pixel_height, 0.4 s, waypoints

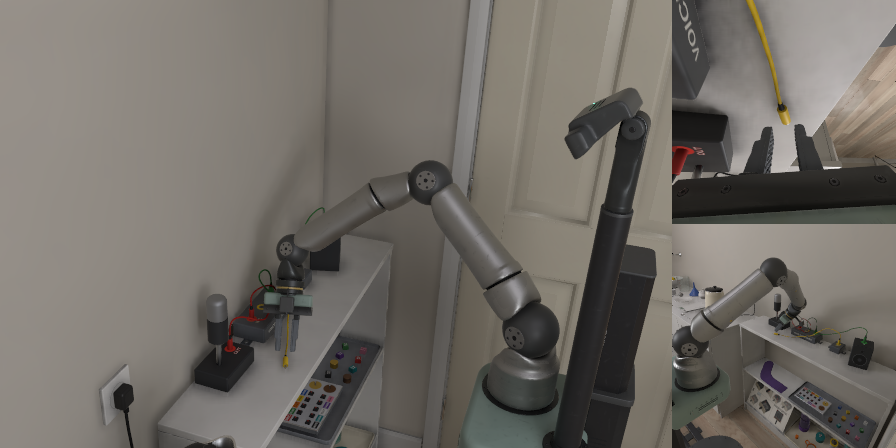R -84 1024 1442, -4 84 -54, 100 0 -7, 24. Camera 1069, 1 44 90, 100 -3 0

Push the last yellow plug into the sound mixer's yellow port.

R284356017500501501500
